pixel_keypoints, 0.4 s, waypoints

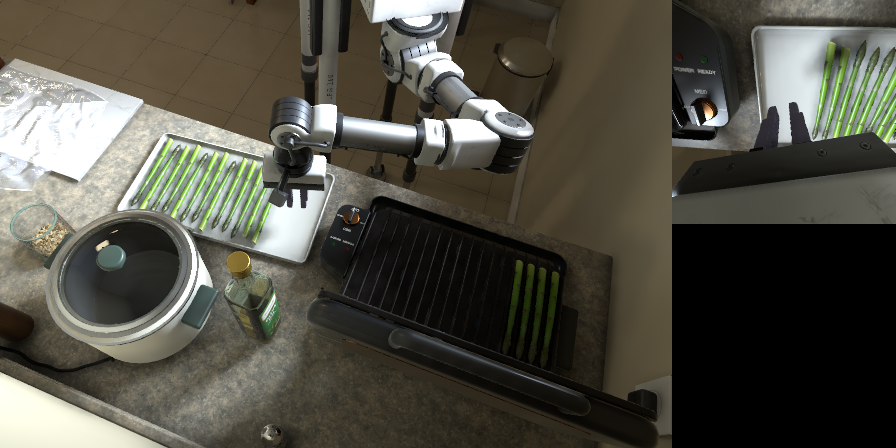R -78 -46 904, -3 50 87, -100 -5 -1, 16. Base. Camera 1756, 3 -49 -87

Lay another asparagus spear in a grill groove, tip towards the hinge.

R425406560440462551424455555 B499500500
